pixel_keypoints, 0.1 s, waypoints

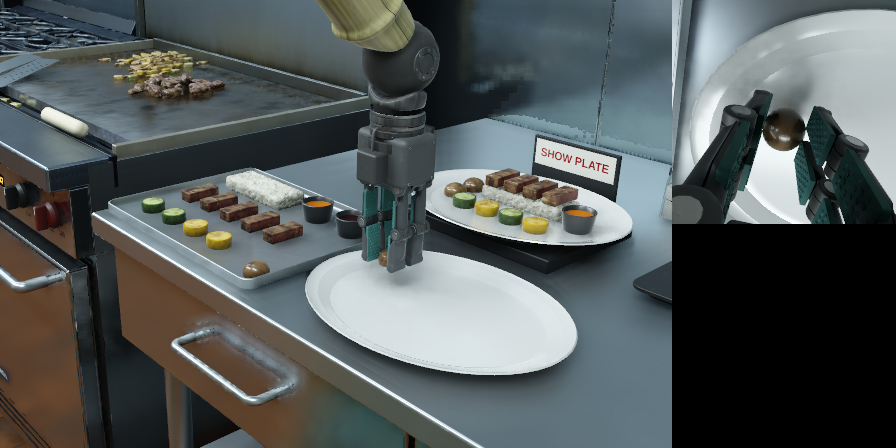R 69 29 1042, -1 93 37, 66 29 -70, 31. Camera 458, 2 -93 -37

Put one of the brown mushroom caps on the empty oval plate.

R557408506541538504567556507
